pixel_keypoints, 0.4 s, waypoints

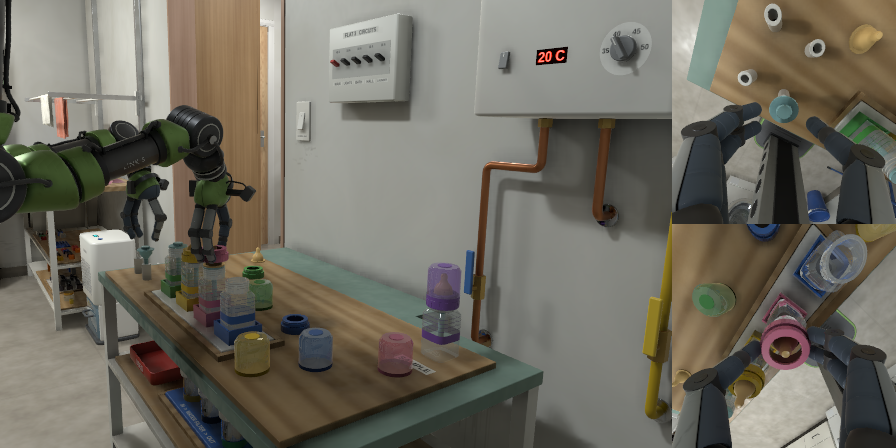R -232 50 1018, -3 98 17, -22 16 -96, 48, tips 0 -33 145, 12 32 147, -12 33 146. L -469 23 1314, -2 98 18, 88 10 -47, 49, tips 0 34 145, 12 -33 146, -12 -32 147. Base. Camera 400, 2 -98 -18

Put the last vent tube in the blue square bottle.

R377448501383537494372547508t500506499i500494499m500494499 L307448501321523499299517502t500500500i500500500m500500500 B500500500
